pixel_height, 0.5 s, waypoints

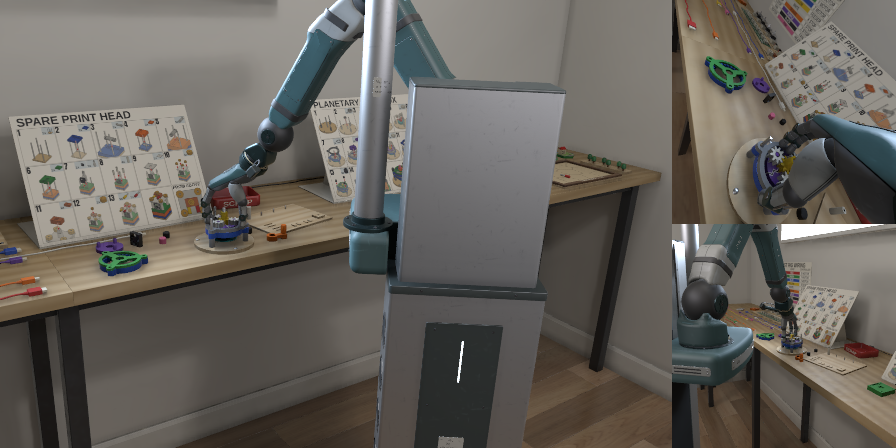R -226 495 1419, 0 100 0, -93 0 37, 66, tips 15 7 125, 24 88 126, 6 87 126. Base. Camera 558, 1 33 94, 100 -4 0

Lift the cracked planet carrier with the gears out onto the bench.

R229218063499503500500t500500500i500499500m500500500 B500500500
